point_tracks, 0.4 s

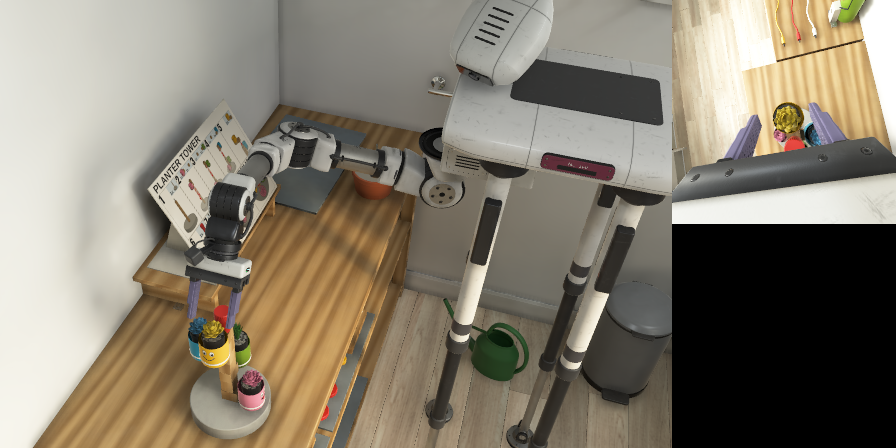R -236 175 1361, -18 96 20, -96 -22 19, 68. Base. Camera 2164, 4 -75 -66
0: (219.7, 254.9, 1.337)
1: (231.7, 321.1, 1.352)
2: (189.1, 309.9, 1.369)
base: (0.000, 0.000, 0.000)

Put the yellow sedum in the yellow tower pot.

0: (226.9, 213.3, 1.369)
1: (234.0, 280.1, 1.360)
2: (191.6, 269.4, 1.377)
